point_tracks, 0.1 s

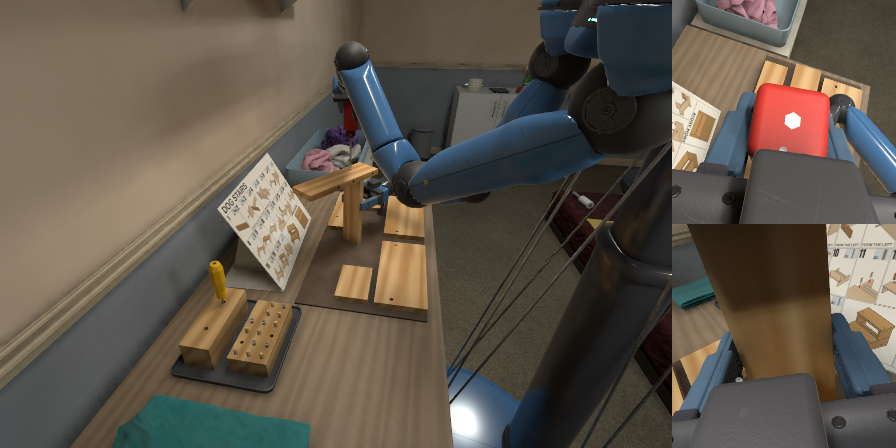R 60 -74 1126, -73 36 -59, -69 -38 62, 72. L 44 -339 985, 4 13 99, 100 1 -4, 46. Base. Camera 681, 0 -85 -52
0: (376.8, 189.7, 1.196)
1: (363.3, 205.5, 1.097)
2: (343.3, 196.1, 1.154)
10: (350.4, 83.7, 0.866)
11: (361.6, 105.8, 0.984)
12: (338.8, 105.8, 0.987)
base: (0.000, 0.000, 0.000)

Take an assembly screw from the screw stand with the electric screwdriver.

0: (376.6, 189.8, 1.198)
1: (362.3, 205.1, 1.102)
2: (344.3, 196.9, 1.152)
10: (349.1, 88.0, 0.875)
11: (359.1, 110.0, 0.992)
12: (339.9, 109.9, 0.995)
